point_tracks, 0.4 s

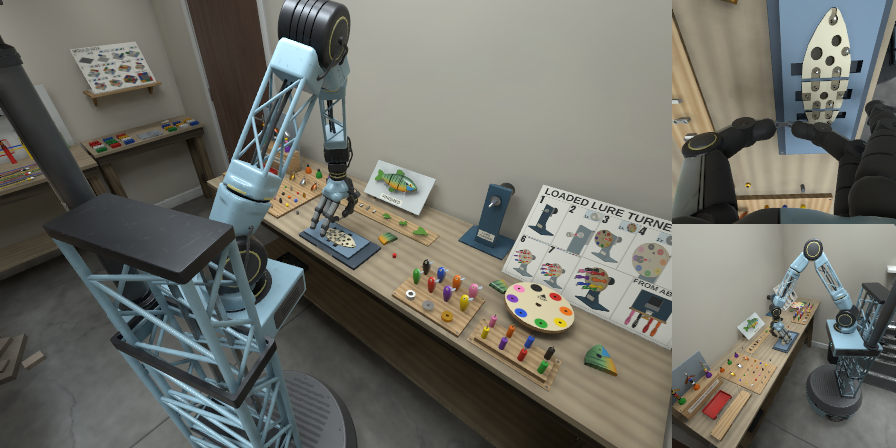R 18 -23 1238, 6 82 58, -76 41 -50, 19, tips 0 -23 158, 30 110 168, 0 19 160, -30 110 168. Base. Camera 773, -4 -81 -59
0: (338.0, 190.0, 1.169)
1: (343.4, 215.1, 1.248)
2: (335.8, 219.1, 1.229)
3: (0.000, -0.023, 0.158)
4: (0.030, 0.110, 0.168)
5: (0.000, 0.019, 0.160)
6: (-0.030, 0.110, 0.168)
base: (0.000, 0.000, 0.000)

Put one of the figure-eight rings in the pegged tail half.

0: (320.1, 200.3, 1.144)
1: (325.0, 226.4, 1.218)
2: (320.3, 229.1, 1.205)
3: (0.000, -0.021, 0.157)
5: (0.000, 0.017, 0.158)
6: (-0.030, 0.111, 0.168)
